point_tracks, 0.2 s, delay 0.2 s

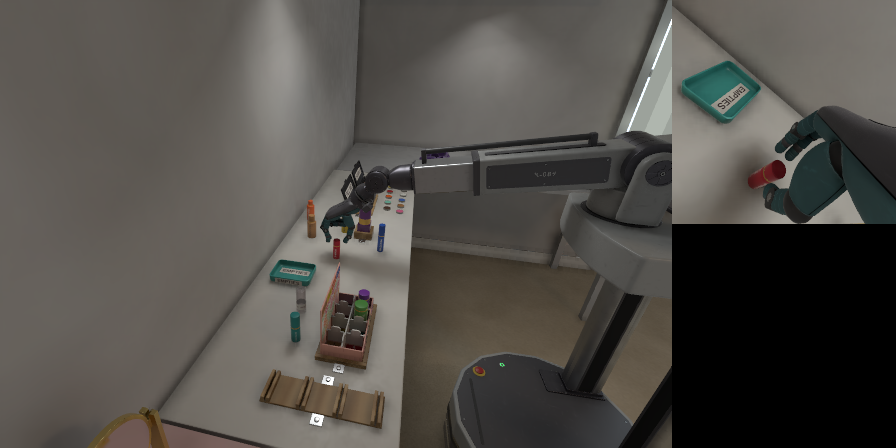R 3 45 1094, -3 89 46, -98 -12 18, 37, tips 15 21 121, 24 74 123, 6 74 123, -9 31 78, -18 32 70. Base. Camera 1391, 2 -89 -46
0: (337.2, 202.1, 1.039)
1: (345.1, 238.4, 1.088)
2: (327.1, 236.1, 1.099)
3: (0.015, 0.021, 0.121)
4: (0.024, 0.074, 0.123)
5: (0.006, 0.074, 0.123)
6: (-0.009, 0.031, 0.078)
7: (-0.018, 0.032, 0.070)
base: (0.000, 0.000, 0.000)

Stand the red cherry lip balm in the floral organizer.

0: (337.2, 205.6, 1.044)
1: (344.9, 241.6, 1.094)
2: (327.4, 239.2, 1.104)
4: (0.024, 0.073, 0.123)
5: (0.006, 0.073, 0.123)
6: (-0.009, 0.031, 0.077)
7: (-0.017, 0.032, 0.070)
